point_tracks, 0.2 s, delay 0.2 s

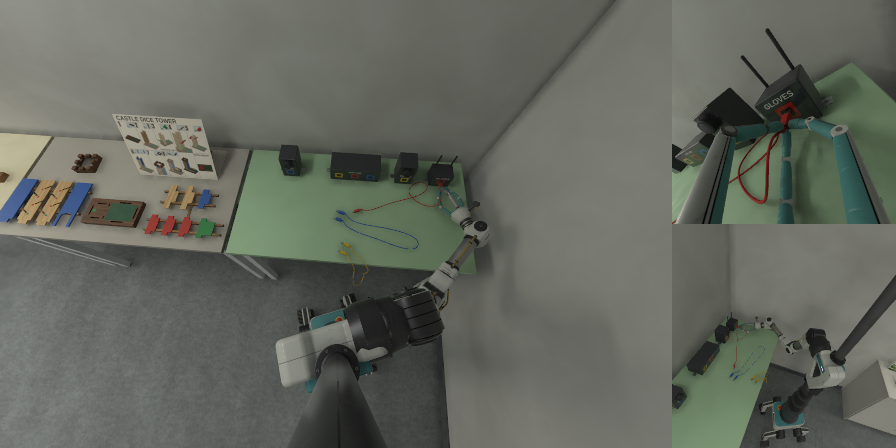R 521 -169 1223, -29 -77 56, 42 43 80, 8, tips 0 -7 199, 12 7 200, -5 8 200. Base. Camera 1098, -1 -40 -92
0: (454.2, 206.7, 1.155)
1: (440.3, 187.3, 1.211)
2: (440.7, 190.3, 1.234)
3: (0.000, -0.007, 0.199)
4: (0.012, 0.007, 0.200)
5: (-0.005, 0.008, 0.200)
base: (0.000, 0.000, 0.000)

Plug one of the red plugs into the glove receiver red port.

0: (450.2, 206.9, 1.156)
1: (440.6, 186.7, 1.215)
2: (440.9, 189.1, 1.231)
3: (0.000, -0.004, 0.198)
5: (0.001, 0.000, 0.197)
